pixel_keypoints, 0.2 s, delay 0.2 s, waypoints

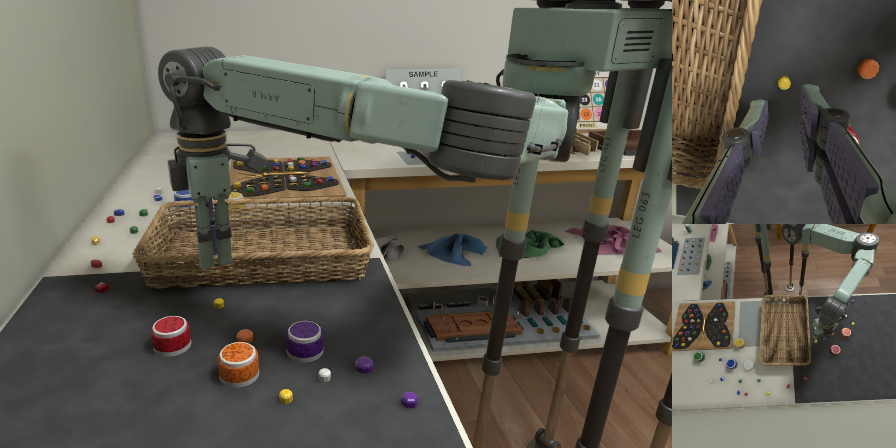R -180 36 759, 0 92 40, 38 37 -85, 26. Base. Camera 437, 0 -92 -40

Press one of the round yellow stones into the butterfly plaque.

R371453519377556518381577518
